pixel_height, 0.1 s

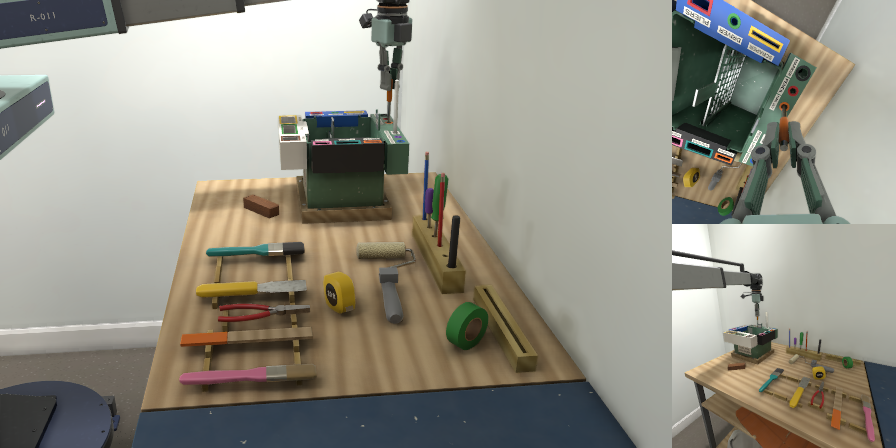R 116 300 1428, 0 100 0, 82 0 58, 10. Base. Camera 560, 0 41 91, 100 0 0

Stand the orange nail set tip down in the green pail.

R389093235500500500490
